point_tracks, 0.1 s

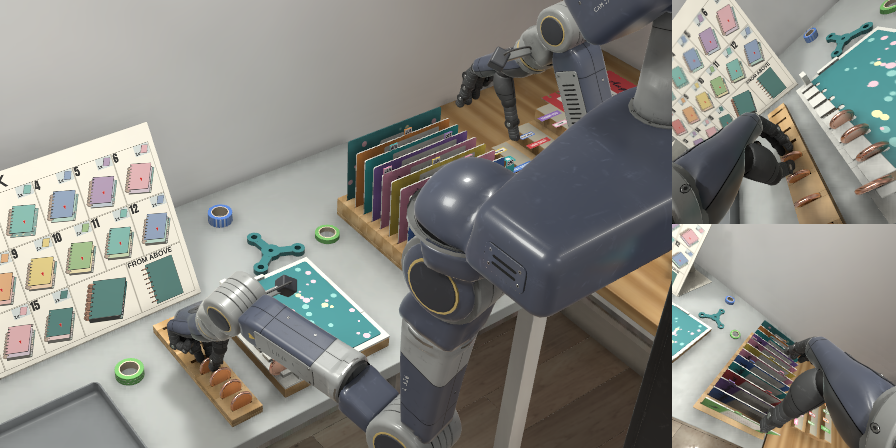R 239 -169 1711, -3 78 62, -59 -51 62, 96, tips 15 -12 123, 21 106 124, 4 106 125, -13 107 122, -28 104 102. L -195 205 1676, -3 78 62, 58 52 -63, 12, tips 15 -33 125, 24 -60 126, 7 -60 125, -10 -40 65, -21 -39 60. Base. Camera 2049, 3 -78 -62
0: (496.6, 47.2, 1.636)
1: (512.9, 132.0, 1.675)
2: (462.7, 98.5, 1.747)
3: (0.015, -0.012, 0.123)
4: (0.021, 0.106, 0.124)
5: (0.004, 0.106, 0.125)
6: (-0.013, 0.107, 0.122)
7: (-0.028, 0.104, 0.102)
10: (204.6, 298.9, 1.602)
11: (213.4, 363.1, 1.666)
12: (202.7, 350.7, 1.686)
13: (0.015, -0.033, 0.125)
14: (0.024, -0.060, 0.126)
15: (0.007, -0.060, 0.125)
16: (-0.010, -0.040, 0.065)
17: (-0.021, -0.039, 0.060)
base: (0.000, 0.000, 0.000)

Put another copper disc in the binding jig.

0: (496.4, 47.2, 1.636)
1: (512.8, 132.0, 1.675)
2: (462.6, 98.5, 1.747)
10: (204.7, 300.6, 1.604)
11: (213.4, 364.7, 1.668)
12: (202.6, 352.2, 1.688)
16: (-0.010, -0.040, 0.066)
17: (-0.021, -0.040, 0.060)
